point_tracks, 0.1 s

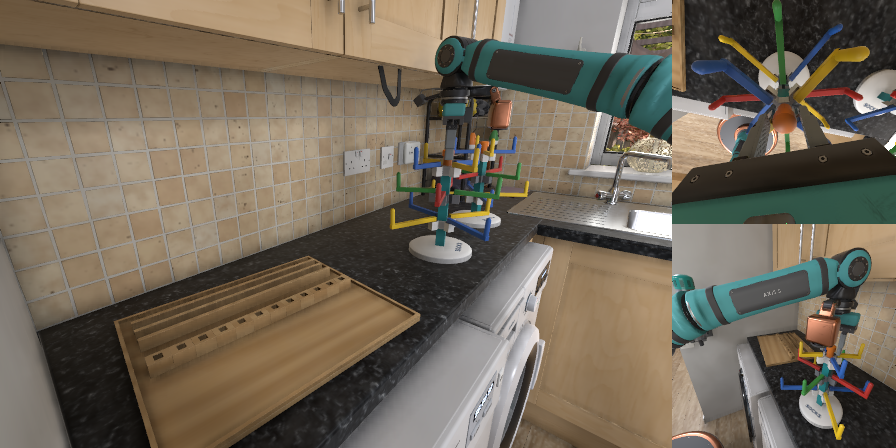R 291 -180 818, 1 95 32, 28 -31 91, 42. Base. Camera 363, -2 -95 -31
0: (452.6, 103.4, 0.780)
1: (448.2, 154.5, 0.790)
2: (447.1, 151.8, 0.846)
base: (0.000, 0.000, 0.000)

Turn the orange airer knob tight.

0: (452.6, 103.5, 0.779)
1: (453.7, 154.6, 0.789)
2: (441.9, 151.9, 0.847)
